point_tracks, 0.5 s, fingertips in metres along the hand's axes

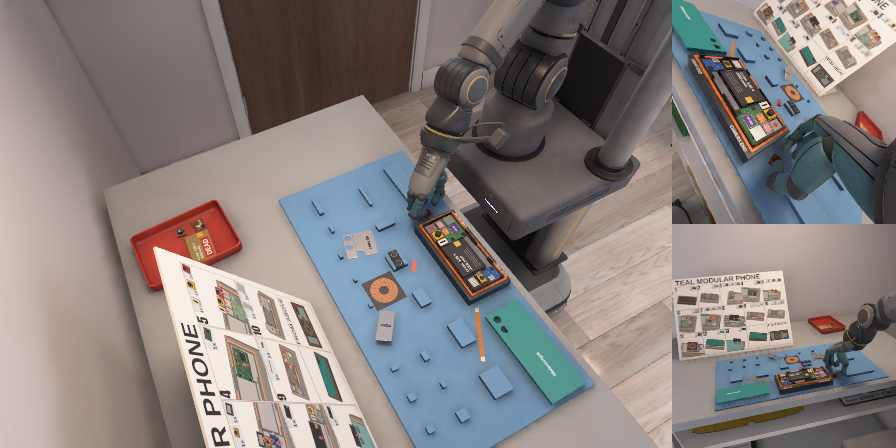R 158 -24 812, 19 59 78, -69 65 -32, 8, tips 15 25 90, 15 54 92, 6 37 62. Base. Camera 1490, -4 -58 -81
0: (424.2, 160.4, 0.718)
1: (432.2, 204.0, 0.816)
2: (422.0, 214.3, 0.807)
3 thumb: (0.015, 0.025, 0.090)
4 index: (0.015, 0.054, 0.092)
5 middle: (0.006, 0.037, 0.062)
base: (0.000, 0.000, 0.000)

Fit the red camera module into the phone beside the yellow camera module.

0: (423.1, 166.5, 0.728)
1: (431.0, 208.9, 0.827)
2: (420.9, 219.1, 0.818)
3 thumb: (0.015, 0.024, 0.090)
4 index: (0.015, 0.053, 0.092)
5 middle: (0.006, 0.037, 0.061)
